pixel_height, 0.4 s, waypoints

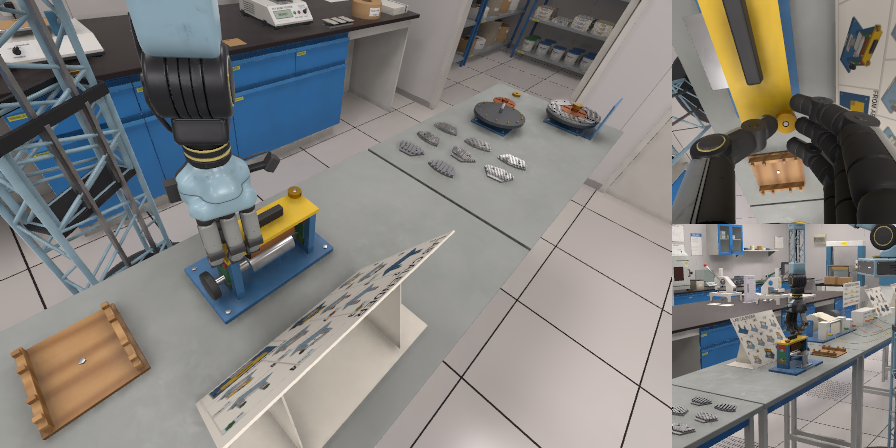R -147 442 371, 0 100 0, 53 0 -85, 20, tips 0 -20 175, 30 15 176, 0 24 179, -30 15 176. Camera 626, 7 71 70, 100 -9 0

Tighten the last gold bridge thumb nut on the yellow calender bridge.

R229241183500602499485t500509497i500500500m500490497r500500500
